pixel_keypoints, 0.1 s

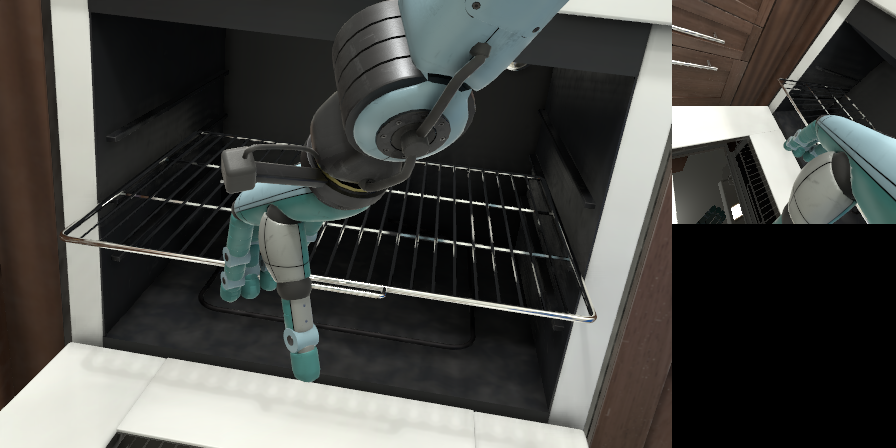R -58 82 598, -9 92 38, -50 -37 78, 114, tips 18 -13 147, 25 124 148, 5 125 149, -15 125 145, -33 123 122. Camera 879, 9 -92 -39

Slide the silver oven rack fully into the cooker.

R441487563441734555426612567t500500500i500500500m500500500r500500500
